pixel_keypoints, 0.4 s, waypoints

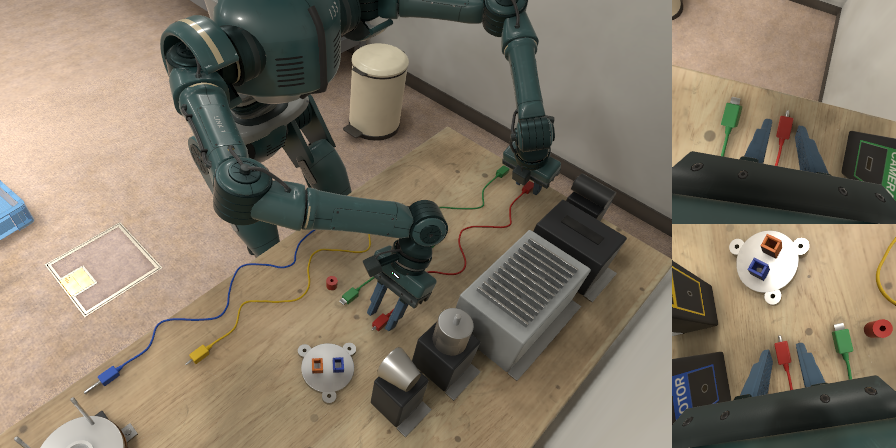R 86 168 985, -30 81 50, -70 -54 46, 34. L 439 -91 1222, 27 40 88, 71 54 -46, 34. Base. Camera 1653, 2 -66 -75

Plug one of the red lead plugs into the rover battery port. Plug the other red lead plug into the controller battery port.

R567565504555653503533626503 L693402506701450506680432506 B500500500
